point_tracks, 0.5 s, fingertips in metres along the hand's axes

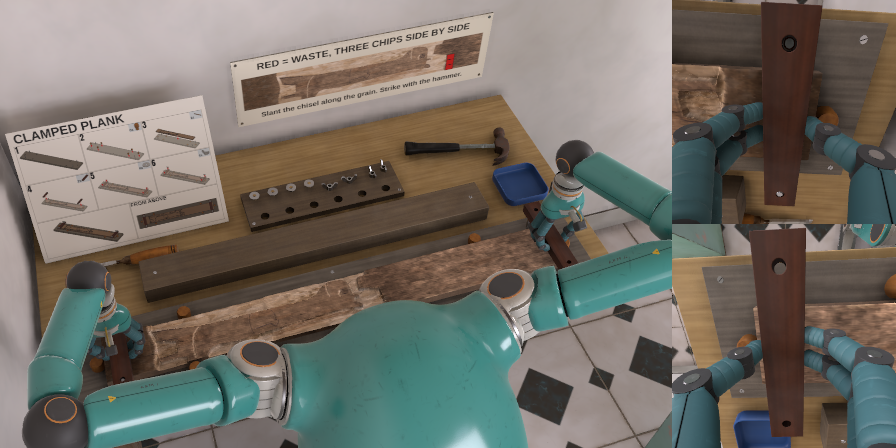R 468 32 1673, 3 68 74, -95 25 -19, 30, tips 0 -24 145, 12 23 146, -12 22 145. L -423 248 1515, 0 64 77, -95 24 -19, 30, tips 0 24 145, 12 -23 146, -12 -23 147. Base. Camera 1376, 0 -64 -77
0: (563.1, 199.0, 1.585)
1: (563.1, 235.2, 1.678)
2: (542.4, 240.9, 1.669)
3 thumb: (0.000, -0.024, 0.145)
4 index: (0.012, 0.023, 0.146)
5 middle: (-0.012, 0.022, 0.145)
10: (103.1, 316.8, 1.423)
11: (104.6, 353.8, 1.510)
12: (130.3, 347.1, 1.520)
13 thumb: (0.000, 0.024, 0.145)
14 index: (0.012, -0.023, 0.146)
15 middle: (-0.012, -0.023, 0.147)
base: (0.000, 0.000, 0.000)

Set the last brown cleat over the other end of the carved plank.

0: (563.1, 199.2, 1.585)
1: (560.0, 236.1, 1.677)
2: (545.5, 240.2, 1.670)
3 thumb: (0.000, 0.005, 0.131)
4 index: (0.012, 0.001, 0.139)
5 middle: (-0.012, 0.000, 0.136)
10: (103.3, 317.7, 1.427)
11: (108.6, 353.6, 1.516)
12: (126.7, 348.8, 1.522)
13 thumb: (0.000, -0.005, 0.131)
14 index: (0.012, 0.001, 0.136)
15 middle: (-0.012, 0.001, 0.137)
